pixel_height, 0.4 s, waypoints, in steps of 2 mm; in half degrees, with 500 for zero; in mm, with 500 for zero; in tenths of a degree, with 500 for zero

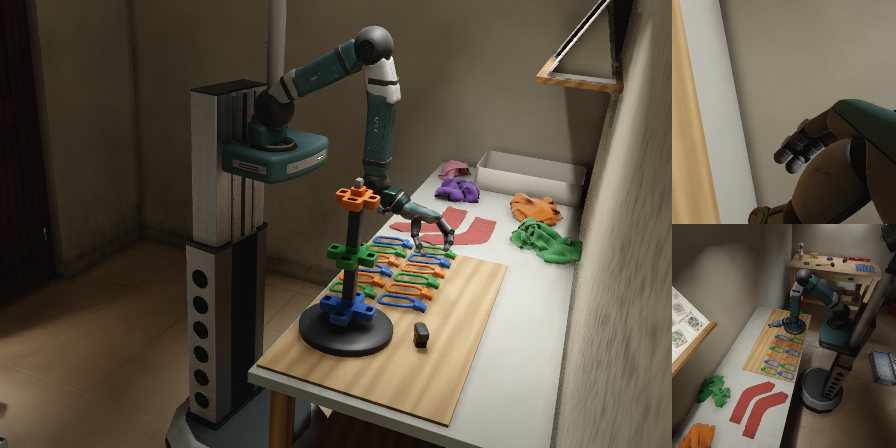R 312 694 1521, 28 80 -54, 96 -27 10, 46, tips 15 16 124, 21 77 126, 4 77 125. Base. Camera 1727, 3 39 92, 100 -7 0

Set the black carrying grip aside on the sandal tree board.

R427294483462504516501t500500500i500500500m500499500 B500500500
